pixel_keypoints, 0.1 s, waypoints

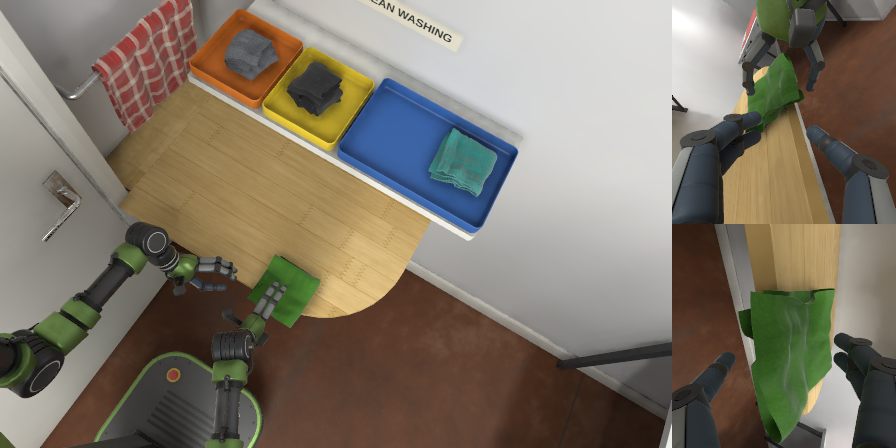R -170 210 1282, 39 -52 76, 33 -69 -65, 108, tips 0 -63 145, 12 62 146, -12 63 146. L -291 148 1252, 85 32 41, -52 59 62, 50, tips 0 34 146, 12 -33 147, -12 -33 147. Base. Camera 1284, 11 -36 -93

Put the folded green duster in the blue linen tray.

R412665501432635498442599499t500507501i500494501m500495501 L350564506389593510400576500t500500500i500500500m500500500 B500500500
